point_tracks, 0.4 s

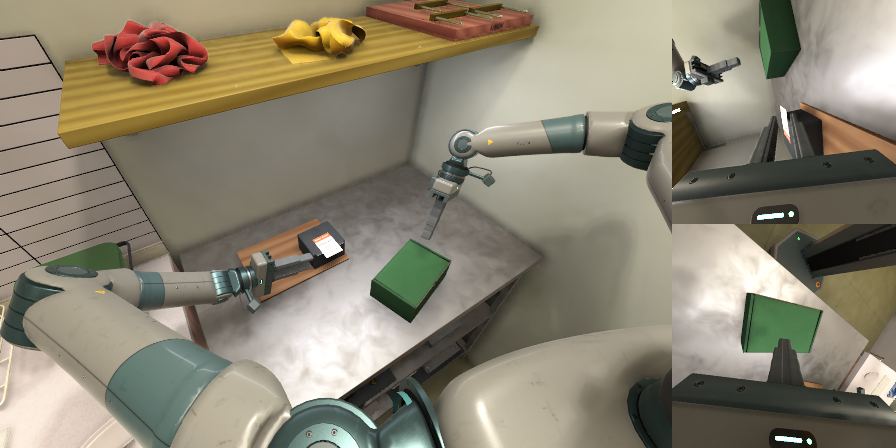R 258 29 854, -25 88 40, -54 22 -81, 0. L -85 111 889, 82 -18 55, -21 79 57, 24. Base. Camera 809, -1 -71 -70
0: (442.9, 194.4, 0.805)
1: (427.3, 232.5, 0.862)
2: (425.2, 234.2, 0.846)
10: (267.9, 271.3, 0.823)
11: (304.9, 265.9, 0.902)
12: (307.3, 255.2, 0.876)
base: (0.000, 0.000, 0.000)

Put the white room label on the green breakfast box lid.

0: (447.9, 192.1, 0.804)
1: (431.8, 230.2, 0.861)
2: (429.2, 231.8, 0.845)
10: (269.9, 274.1, 0.834)
11: (306.3, 267.9, 0.913)
12: (308.6, 257.4, 0.887)
